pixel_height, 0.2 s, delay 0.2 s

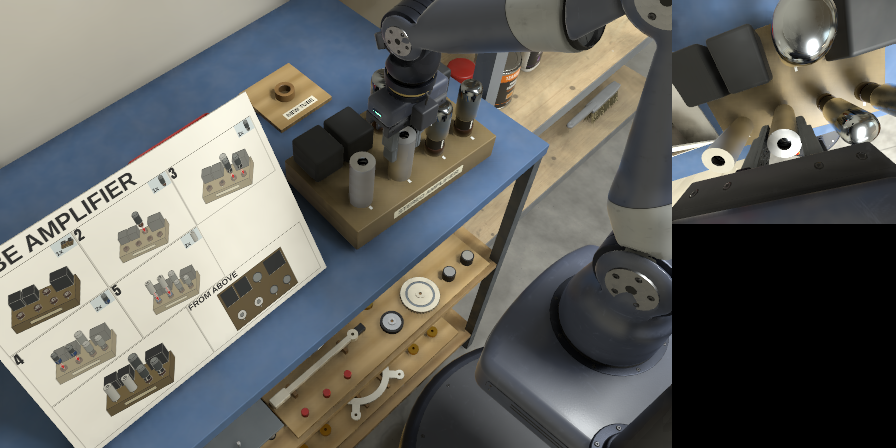R 99 793 688, 0 100 0, 77 0 63, 36. Base. Camera 910, 0 82 57, 100 0 0

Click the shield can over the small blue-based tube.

R401142121500500500483
